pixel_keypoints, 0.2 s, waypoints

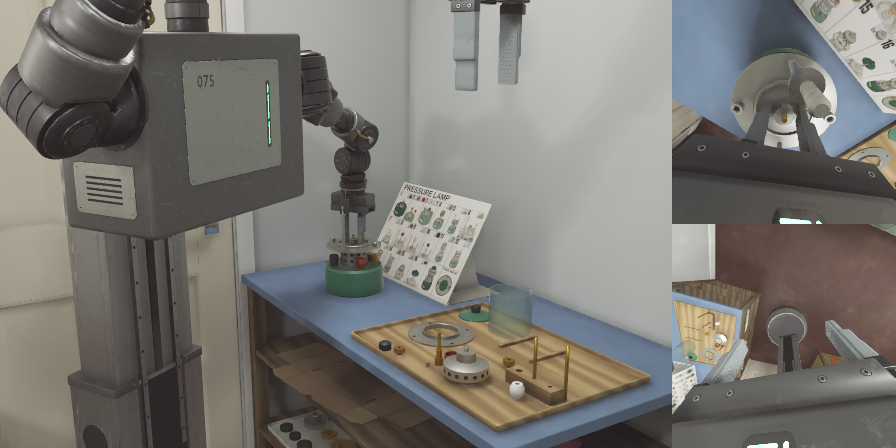R 158 -154 770, 2 97 23, -53 21 -82, 110. L 47 35 1984, 2 97 23, 84 11 -52, 36. Base. Camera 639, -2 -97 -23

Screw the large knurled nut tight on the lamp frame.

R655117500 L516453500526517511507519489 B500500500
